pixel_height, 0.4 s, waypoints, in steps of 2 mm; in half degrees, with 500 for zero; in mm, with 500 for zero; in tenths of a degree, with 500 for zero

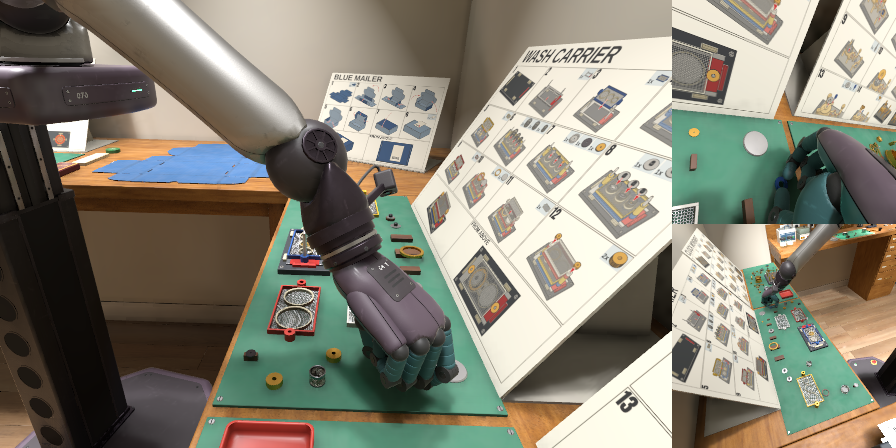R 73 295 295, 0 100 1, 78 0 -63, 3, tips 18 33 106, 18 59 108, 7 43 67, -9 40 59, -21 40 54. Base. Camera 1186, 1 39 92, 100 -3 0

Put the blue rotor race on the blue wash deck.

R400375447500500500498t500501499i500498499m500501501r499502500l500500500 B499500500
